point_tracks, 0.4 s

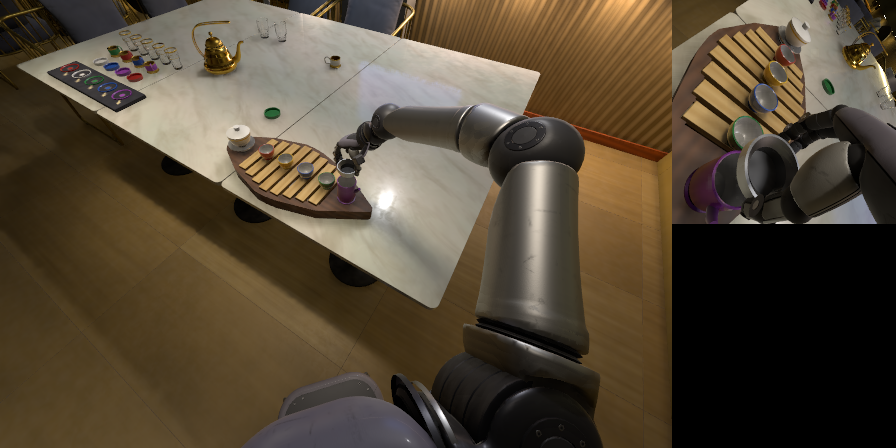R 32 -159 721, 0 58 82, -70 -58 41, 54, tips 12 5 105, 18 72 106, 3 71 105, -9 34 56. Base. Head -15 55. Camera 672, 0 -57 -82
0: (348.2, 126.9, 0.623)
1: (356.4, 171.9, 0.706)
2: (337.0, 158.7, 0.736)
3: (0.012, 0.005, 0.105)
4: (0.018, 0.072, 0.106)
5: (0.003, 0.071, 0.105)
6: (-0.009, 0.034, 0.056)
base: (0.000, 0.000, 0.000)
head: (-0.262, 0.958)

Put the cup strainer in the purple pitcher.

0: (347.7, 130.8, 0.635)
1: (353.8, 173.4, 0.720)
2: (338.5, 163.0, 0.745)
3: (0.012, 0.013, 0.105)
4: (0.018, 0.067, 0.106)
5: (0.003, 0.067, 0.104)
